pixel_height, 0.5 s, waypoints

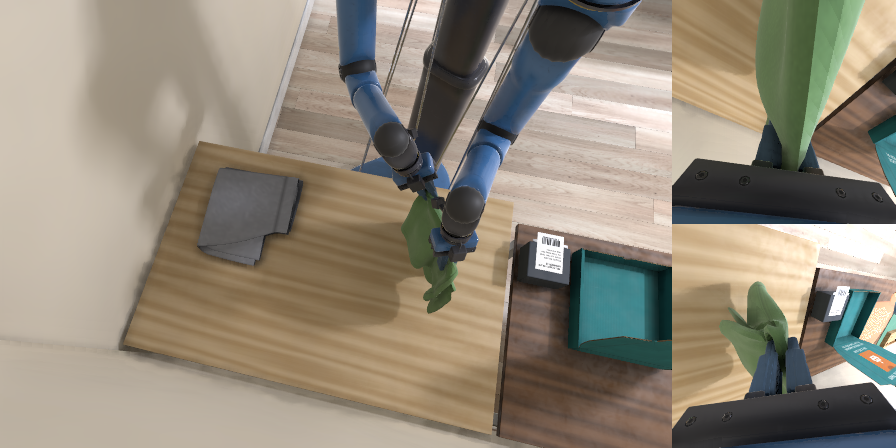R 217 984 426, 51 84 -19, 86 -49 13, 12. L 248 1003 248, 2 96 -30, 99 2 13, 12. Base. Camera 1280, -2 94 33, 100 2 0

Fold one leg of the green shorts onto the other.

R429190296500500500494 L446260277500500500497 B500500500
